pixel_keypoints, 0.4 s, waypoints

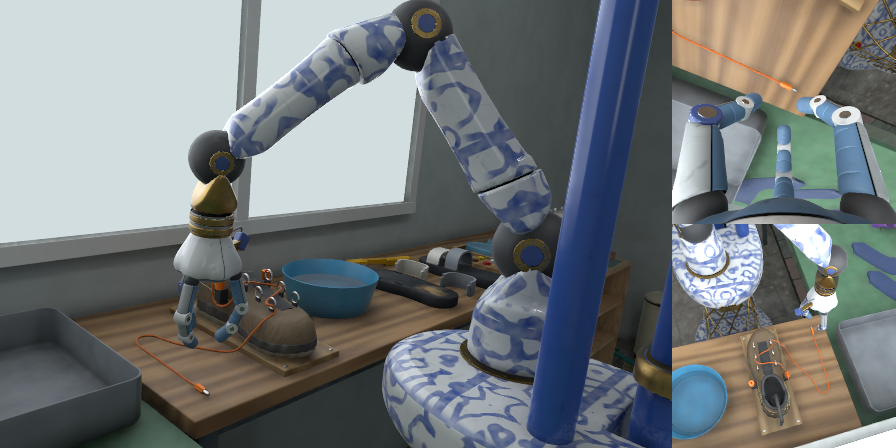R -192 154 818, -14 96 25, 63 28 -72, 42, tips 0 -37 147, 22 13 147, -22 13 147. Base. Camera 431, 9 -97 -20

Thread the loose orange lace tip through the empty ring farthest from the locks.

R371579500357687488373705509t500511499i491495498m509495498 B500500500
